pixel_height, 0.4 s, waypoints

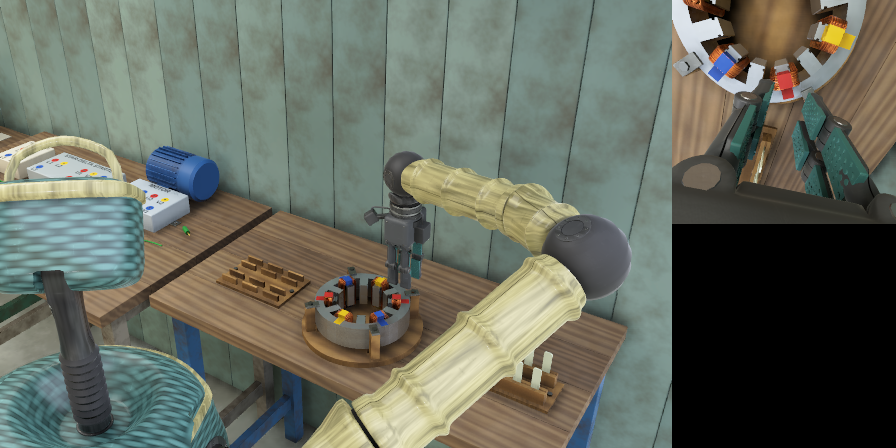R 134 855 1286, 2 100 3, 56 -3 83, 31. Camera 1007, 0 50 87, 100 1 0

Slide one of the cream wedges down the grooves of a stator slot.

R443310136497501502500
